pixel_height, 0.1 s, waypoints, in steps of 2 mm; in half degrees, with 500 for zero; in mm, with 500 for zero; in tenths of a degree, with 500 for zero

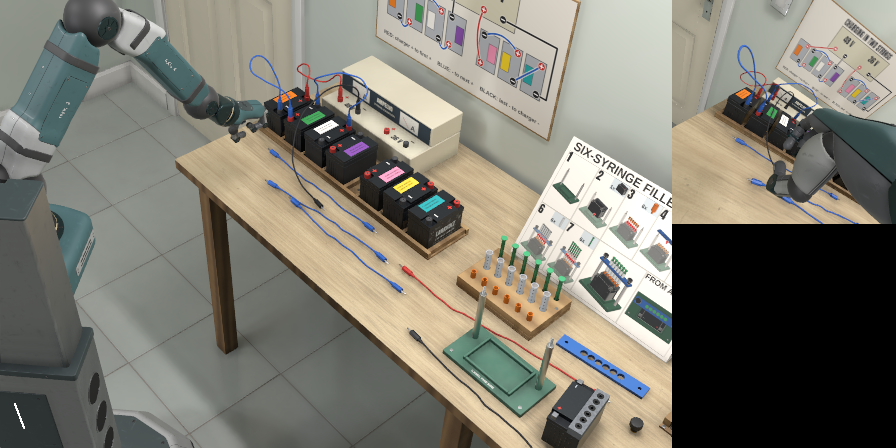R -178 1275 1664, 3 97 23, 80 -16 58, 12, tips 17 28 106, 17 66 108, 7 43 74. Base. Camera 2226, 1 68 73, 100 -2 0

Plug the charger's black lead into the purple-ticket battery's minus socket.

R251134475501501501499t500499500i499500500m500500500 B529498407
